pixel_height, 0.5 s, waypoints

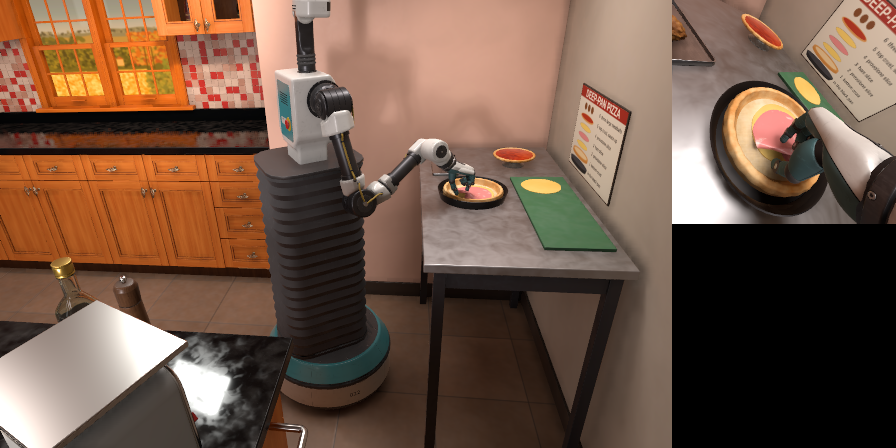R 427 704 1586, 13 99 6, 93 -14 33, 16, tips 15 25 125, 16 69 126, 6 43 74, -10 41 64, -22 39 58. Base. Camera 740, -2 46 89, 100 5 0

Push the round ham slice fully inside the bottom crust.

R460182064501500497501t500500500i500500500m500500500r500499502l501500502 B500500500
